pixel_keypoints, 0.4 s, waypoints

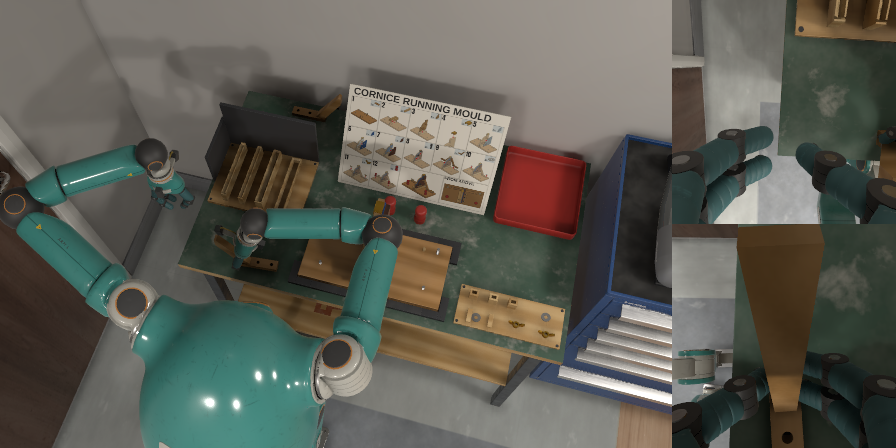R -259 81 1826, -30 35 89, 20 -89 42, 12, tips 0 -15 144, 12 14 146, -12 14 146. L -406 -54 1757, 4 44 90, 96 22 -15, 16, tips 0 17 146, 12 -16 147, -12 -16 147. Base. Camera 1718, -3 -44 -90

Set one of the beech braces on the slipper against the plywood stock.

R409516488400544490402534487t500521489i500482493m500482492 L329432500347468500336465500t500499500i500500500m500501499 B500500500
